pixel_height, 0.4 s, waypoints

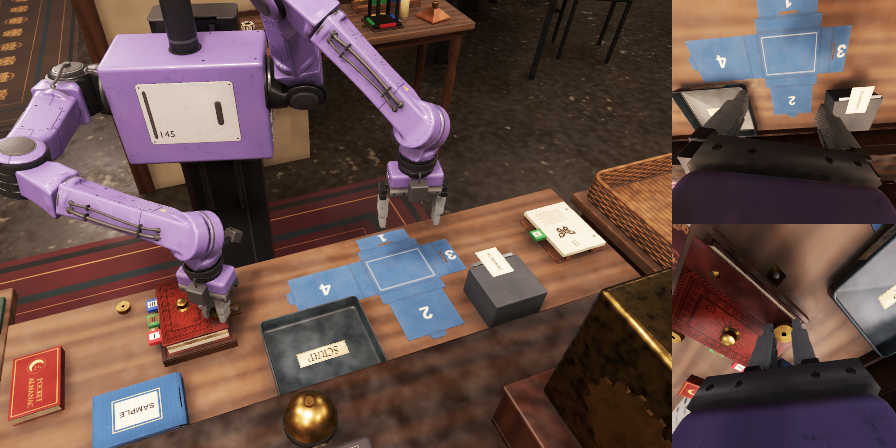R -232 791 581, 0 100 0, 96 0 -29, 24. L 141 667 713, 0 100 0, 100 0 7, 94. Base. Camera 869, 0 69 72, 100 0 0

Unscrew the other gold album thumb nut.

R215310078500539500515 L408216202 B500500500
